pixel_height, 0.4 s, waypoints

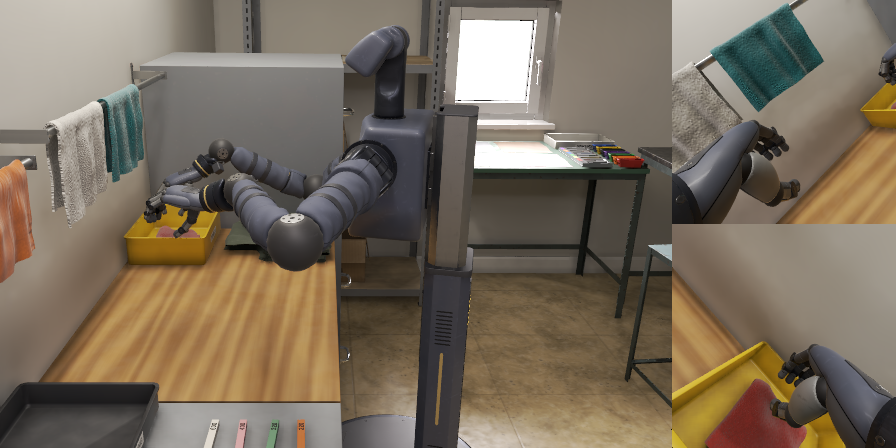R -464 596 1804, -24 97 -3, -92 -24 -30, 31, tips 15 24 124, 21 70 125, 4 70 125, -13 70 121, -27 73 109. L -370 489 1386, -53 83 19, 78 56 -27, 44, tips 15 -17 124, 21 -76 125, 4 -77 126, -13 -77 122, -28 -79 109. Base. Camera 731, 0 33 94, 100 -1 0

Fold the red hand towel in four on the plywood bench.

R176211132504461494504t500498500i500501500m500502500r500502500l500503500 L167223242500500500499t500500500i500500500m500500500r500500500l500500500 B500500500
